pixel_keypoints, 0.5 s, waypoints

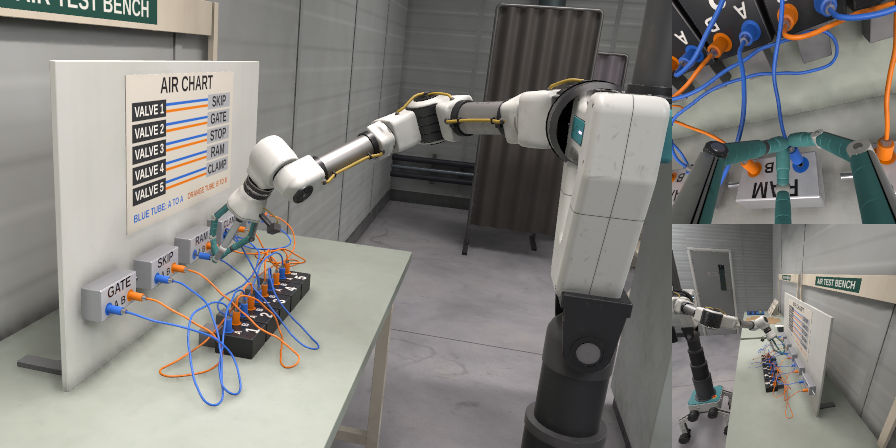R -264 71 1439, -48 69 54, -82 -14 -55, 0, tips 0 0 199, 8 6 199, -8 3 197. Base. Camera 607, 7 -96 -26

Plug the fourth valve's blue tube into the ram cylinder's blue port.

R400490501t500510496i488491495m508497497 B500500500
